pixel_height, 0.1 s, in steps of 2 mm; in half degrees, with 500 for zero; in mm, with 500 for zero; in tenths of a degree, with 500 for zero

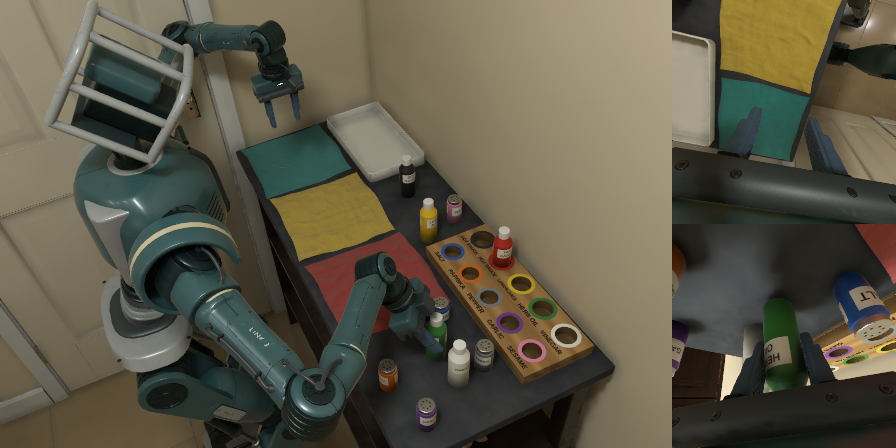R 88 1028 731, 53 84 -14, 25 1 97, 38. L -216 841 1261, 1 100 0, -92 1 -39, 50. Base. Camera 1897, -8 69 72, 99 11 0

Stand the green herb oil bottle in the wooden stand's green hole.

R438328447500500500497 L284117528 B500500500
